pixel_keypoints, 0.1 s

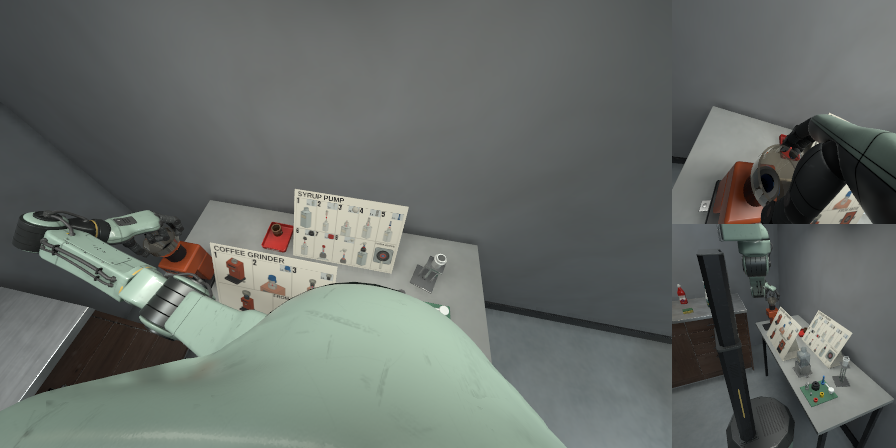R -545 51 758, 0 54 84, 63 -65 42, 84, tips 18 4 149, 30 108 150, 8 107 150, -14 51 67. Base. Head 12 57. Camera 961, 0 -54 -84

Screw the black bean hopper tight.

R298491500311538504338509497t501504500i500498500m500498500r500499501 B500500500 E500500
